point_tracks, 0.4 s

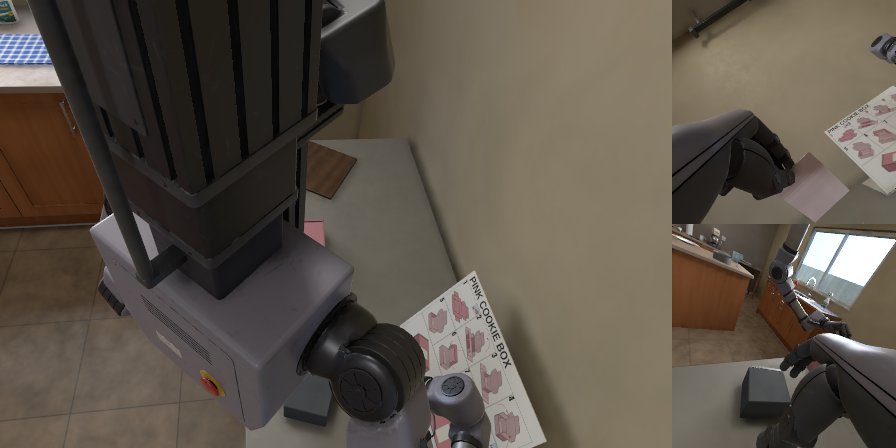R 71 383 1034, -36 63 69, -74 -65 20, 78, tips 15 0 124, 25 93 125, 5 93 125, -11 40 66, -27 37 59. L -123 61 1311, 82 37 43, -57 53 63, 0, tips 15 -42 124, 21 -53 125, 5 -51 125, -12 -43 55, -28 -40 51. Base. Camera 1252, 8 -64 -76
0: (393.1, 379.1, 0.951)
1: (385.3, 418.4, 1.024)
2: (351.0, 385.5, 1.043)
3: (0.015, 0.000, 0.124)
4: (0.025, 0.093, 0.125)
5: (0.005, 0.093, 0.125)
6: (-0.011, 0.040, 0.066)
7: (-0.027, 0.037, 0.059)
10: (249.9, 229.3, 1.259)
11: (287.7, 247.4, 1.317)
12: (291.5, 243.7, 1.305)
13: (0.015, -0.042, 0.124)
14: (0.021, -0.053, 0.125)
15: (0.005, -0.051, 0.125)
16: (-0.012, -0.043, 0.055)
17: (-0.028, -0.040, 0.051)
base: (0.000, 0.000, 0.000)

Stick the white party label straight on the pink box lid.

0: (393.1, 379.2, 0.951)
1: (385.3, 418.4, 1.024)
2: (351.1, 385.6, 1.043)
4: (0.025, 0.092, 0.126)
6: (-0.012, 0.040, 0.066)
7: (-0.027, 0.037, 0.058)
10: (253.9, 213.1, 1.294)
11: (290.6, 229.1, 1.358)
12: (294.3, 225.1, 1.346)
13: (0.015, -0.054, 0.119)
14: (0.020, -0.045, 0.121)
15: (0.005, -0.044, 0.121)
17: (-0.027, -0.040, 0.051)
